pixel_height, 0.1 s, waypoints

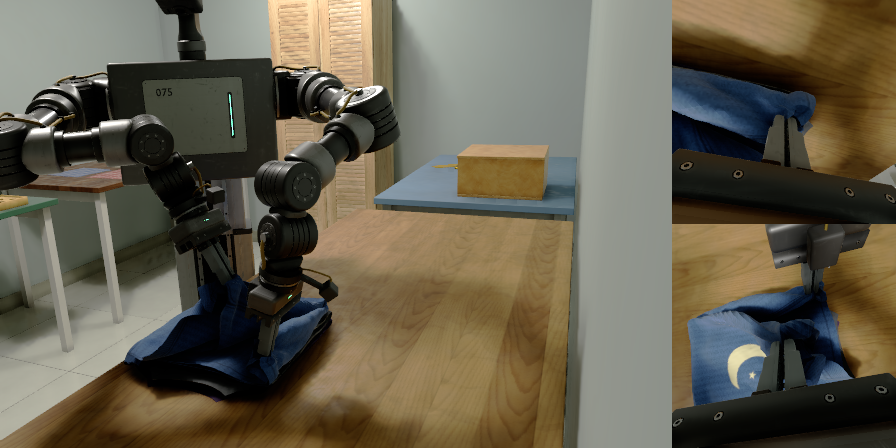R -213 352 970, 46 87 -20, -37 -2 -93, 4. L -135 443 870, -24 96 10, -37 1 -93, 2. Base. Camera 527, -1 26 97, 100 4 0

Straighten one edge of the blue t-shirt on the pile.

R226275176500500500496 L260345083500500500498 B500500500
